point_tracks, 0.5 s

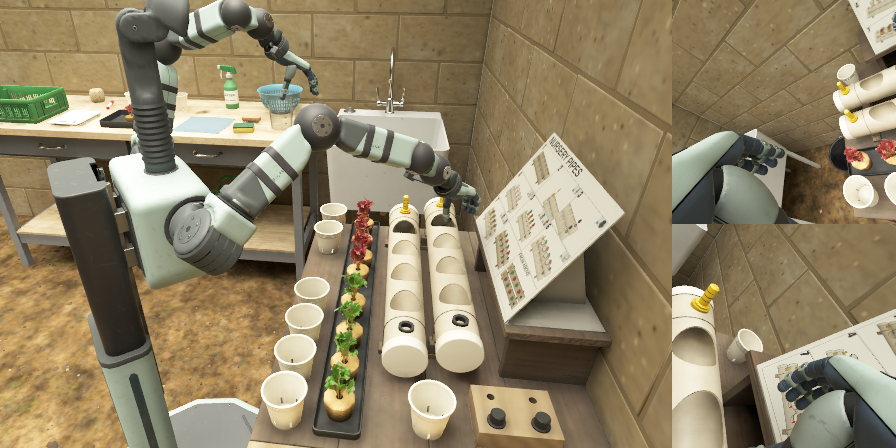R 305 -27 1169, 10 78 61, 81 -42 40, 56, tips 13 5 104, 18 74 105, 3 74 105, -10 74 102. L -97 -347 1236, 0 87 50, -84 26 -47, 81, tips 13 10 103, 18 -89 104, 3 -90 105, -11 -90 102. Base. Camera 796, 0 -87 -50
0: (458.9, 171.7, 1.095)
1: (445.1, 218.5, 1.153)
2: (466.5, 206.0, 1.184)
3: (0.013, 0.005, 0.104)
4: (0.018, 0.074, 0.105)
5: (0.003, 0.074, 0.105)
6: (-0.010, 0.074, 0.102)
10: (296.9, 45.2, 1.176)
11: (281.7, 95.4, 1.212)
12: (314.9, 90.4, 1.259)
13: (0.013, 0.010, 0.103)
14: (0.018, -0.089, 0.104)
15: (0.003, -0.090, 0.105)
16: (-0.011, -0.090, 0.102)
base: (0.000, 0.000, 0.000)

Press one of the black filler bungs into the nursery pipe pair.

0: (471.8, 191.2, 0.990)
1: (453.3, 241.2, 1.048)
2: (480.2, 230.4, 1.072)
5: (0.004, 0.073, 0.105)
10: (296.8, 45.2, 1.175)
11: (281.5, 95.4, 1.211)
12: (314.8, 90.4, 1.258)
